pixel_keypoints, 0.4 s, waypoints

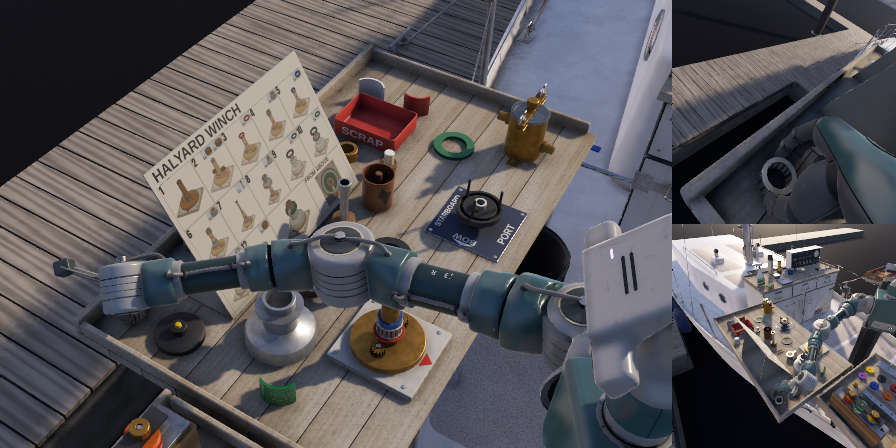R -350 141 1366, -25 64 72, 19 -70 69, 36, tips 15 20 124, 24 72 125, 6 71 125, -10 40 64, -21 39 58. Base. Camera 1094, 1 -71 -71

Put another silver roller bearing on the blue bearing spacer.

R304549481294629485302601478t501513498i499492499m500494498r500500496l501500497 B500500500
